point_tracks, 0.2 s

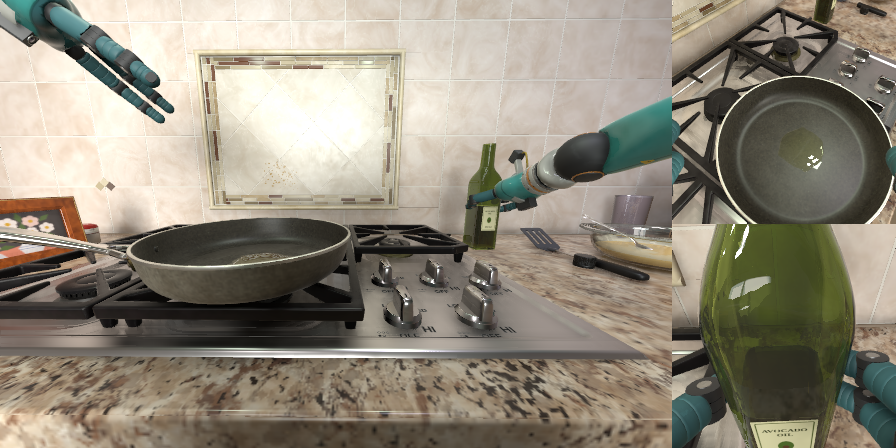R 382 -48 575, -2 23 97, 100 -2 3, 52, tips 0 -36 145, 12 34 147, -12 34 147. L -251 -176 307, 65 54 53, 54 16 -83, 126, tips 0 76 145, 12 -74 147, -12 -74 147. Base. Head 0 10. Camera 185, 0 -98 -18
0: (523.0, 185.7, 0.458)
1: (469.9, 204.3, 0.574)
2: (497.6, 203.9, 0.575)
3: (0.000, -0.036, 0.145)
4: (0.012, 0.034, 0.147)
5: (-0.012, 0.034, 0.147)
10: (32.0, 1.4, 0.244)
11: (143.3, 73.4, 0.247)
12: (157.9, 108.6, 0.368)
13: (0.000, 0.076, 0.145)
14: (0.012, -0.074, 0.147)
15: (-0.012, -0.074, 0.147)
base: (0.000, 0.000, 0.000)
head: (-0.001, 0.181)

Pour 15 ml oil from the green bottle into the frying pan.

0: (522.6, 191.4, 0.459)
1: (472.5, 208.6, 0.575)
2: (494.5, 208.2, 0.576)
3: (0.000, -0.010, 0.138)
4: (0.012, 0.015, 0.142)
5: (-0.012, 0.014, 0.142)
10: (30.3, 0.3, 0.243)
11: (142.1, 72.6, 0.246)
12: (157.2, 108.0, 0.367)
